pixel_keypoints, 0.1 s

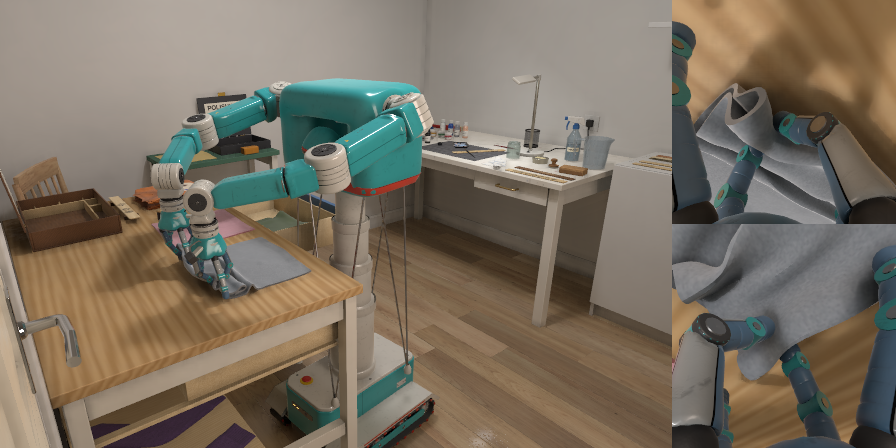R -426 77 1362, 3 93 36, -80 23 -55, 3, tips 0 -18 122, 75 0 122, 0 -1 123, -78 0 121. L -294 140 1193, 3 93 36, -82 23 -53, 4, tips 0 -2 120, 75 0 121, 0 -20 121, -78 0 121. Base. Camera 1383, -2 -94 -35

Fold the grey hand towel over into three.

R342463501350525498345526501t500513493i499500500m500480485r500500500 L376499500378571500385568497t500490493i501500500m500516492r500500500
